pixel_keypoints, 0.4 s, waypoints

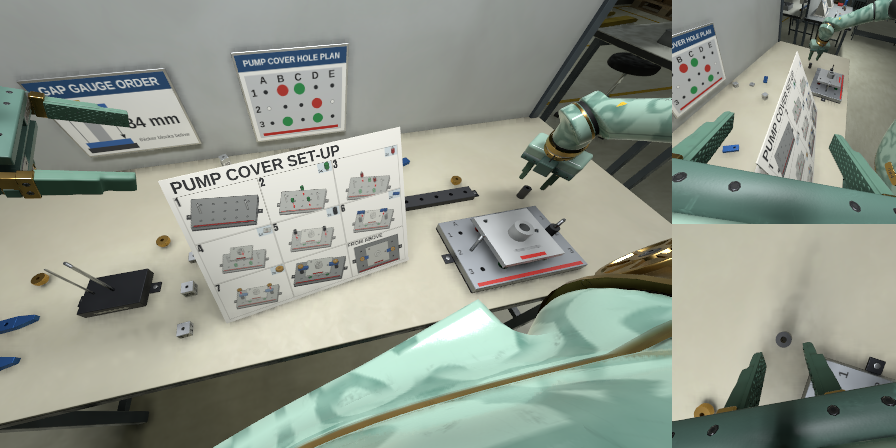R 516 -116 660, 23 38 89, 67 60 -43, 44. L -261 -93 306, 78 -9 62, 45 77 -45, 110. Base. Camera 1390, 0 -59 -80

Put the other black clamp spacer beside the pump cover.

R711408576677437563700456566 L127365500 B500500500
